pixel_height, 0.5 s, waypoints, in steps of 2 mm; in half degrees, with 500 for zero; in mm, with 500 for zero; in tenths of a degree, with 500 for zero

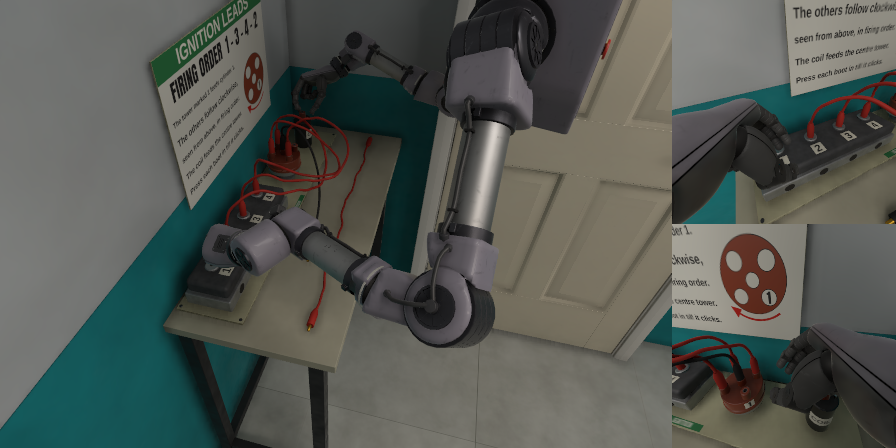R -85 663 1219, -28 79 -55, -94 -11 32, 28, tips 14 25 124, 22 69 125, 5 68 126, -11 40 66, -27 37 59. L -198 686 669, 7 86 51, 94 11 -32, 29, tips 15 -25 124, 22 -68 125, 5 -69 125, -11 -40 65, -27 -37 59. Base. Camera 1647, 0 68 74, 100 -1 0

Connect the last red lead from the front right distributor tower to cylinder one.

R335114469553531491501t501500500i500500500m500500500r500500500l500500499 L268269462462490527499t500500500i500500500m500500499r500500500l500500500 B500500500
